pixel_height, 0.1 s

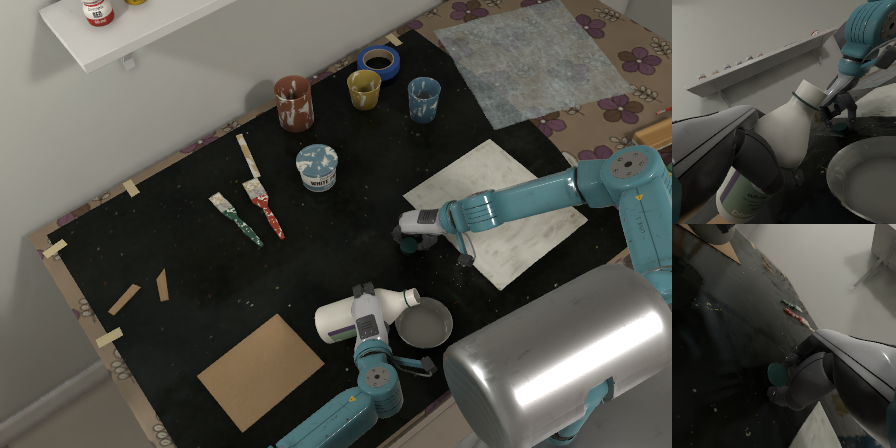R 86 1203 805, -12 98 17, -94 -17 31, 16, tips 15 27 124, 15 70 125, 6 45 63. L 1 1141 620, 7 79 61, 32 57 -76, 36, tips 15 -17 122, 21 -71 122, 3 -66 127. Camera 1222, -5 81 58, 100 6 0

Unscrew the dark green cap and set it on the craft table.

R410242018500500500485t501509498i502491498m500500501 L372306081500500500485t505455485i500517497m502524490
